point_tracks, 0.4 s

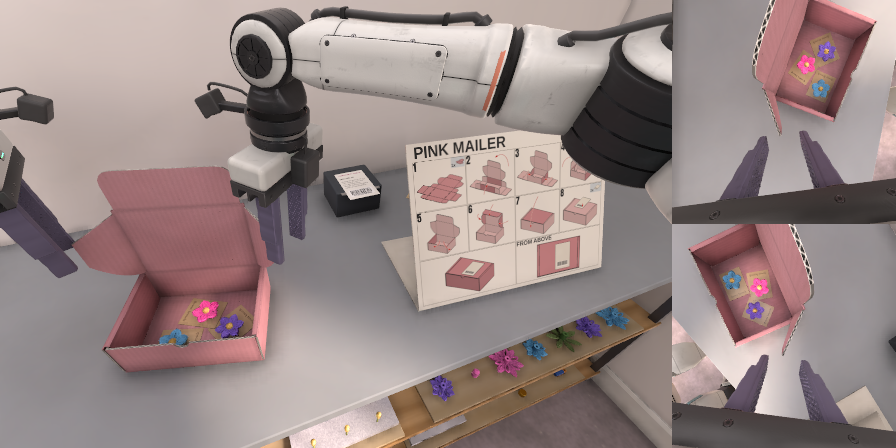R -74 27 465, -5 75 66, 45 -57 68, 48. L -394 44 445, 5 74 67, 57 53 -63, 48. Base. Camera 500, 0 -76 -65
0: (281.0, 172.8, 0.386)
1: (272.7, 255.6, 0.442)
2: (297.9, 227.9, 0.488)
10: (-3.9, 184.8, 0.365)
11: (61.9, 268.1, 0.424)
12: (61.5, 239.9, 0.467)
base: (0.000, 0.000, 0.000)

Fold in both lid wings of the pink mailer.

0: (325.5, 166.5, 0.425)
1: (299.7, 242.5, 0.473)
2: (306.2, 215.2, 0.526)
10: (-20.7, 180.2, 0.399)
11: (52.3, 255.8, 0.452)
12: (71.7, 226.6, 0.503)
